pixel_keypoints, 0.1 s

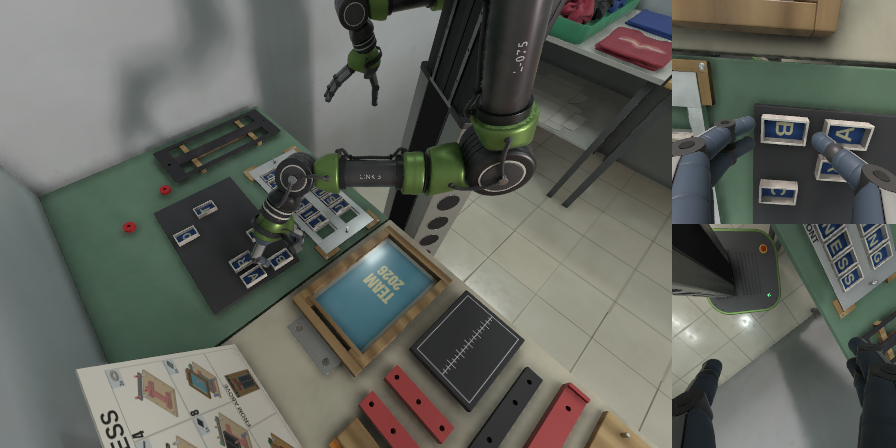R 48 -373 915, -25 60 76, -95 0 -31, 126, tips 0 -75 146, 12 74 147, -12 74 147. L -134 71 737, -3 58 81, -78 50 -39, 58, tips 0 38 145, 12 -38 146, -12 -38 146. Base. Camera 1534, 4 -59 -81

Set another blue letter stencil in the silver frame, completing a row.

R528251500537316500492307500t500500500i500500500m500500500 L437501506t500500500i500500500m500500500 B500500500
